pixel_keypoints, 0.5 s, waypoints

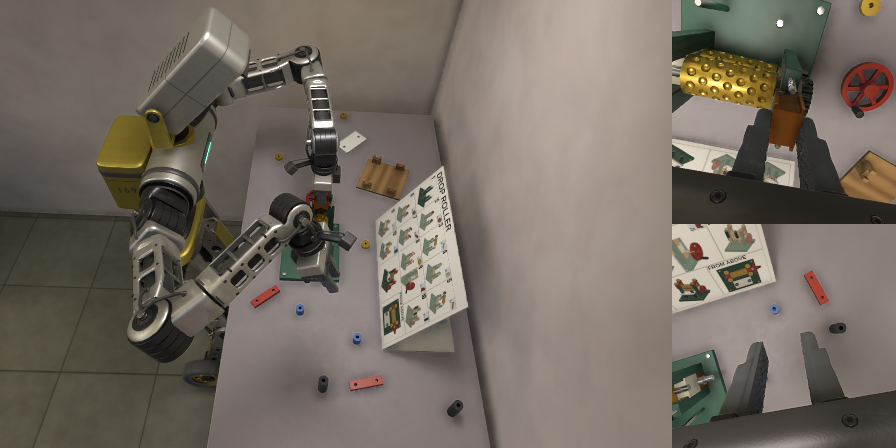R -6 116 962, 35 65 68, -9 74 -66, 29. L -39 -72 1268, -6 59 80, 0 -81 59, 22. Base. Camera 1166, 6 -59 -80

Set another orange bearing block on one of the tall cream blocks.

R474529500 L486417506485457500485466511 B500500500
